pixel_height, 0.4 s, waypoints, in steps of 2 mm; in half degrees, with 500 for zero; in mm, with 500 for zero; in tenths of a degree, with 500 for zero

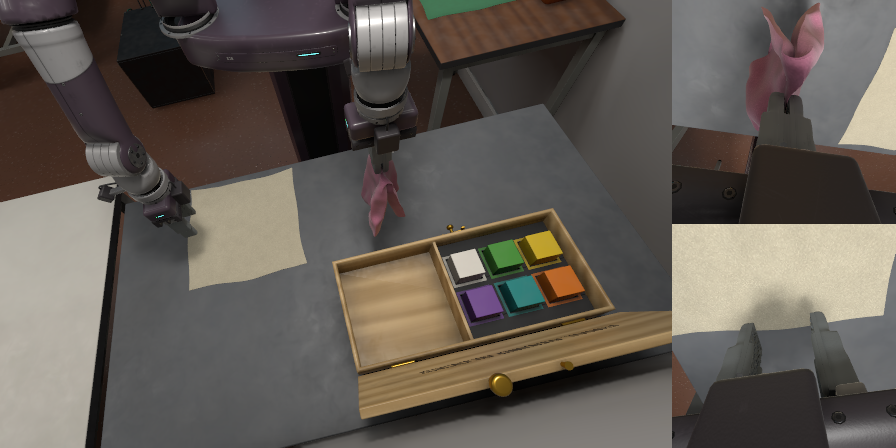R -386 603 339, 0 100 0, 26 0 -96, 42. L 26 460 354, 0 100 0, -98 0 -20, 2. Base. Camera 1475, -9 88 46, 99 10 0

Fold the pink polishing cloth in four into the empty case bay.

R187221436 L387153508500494500498 B507508470
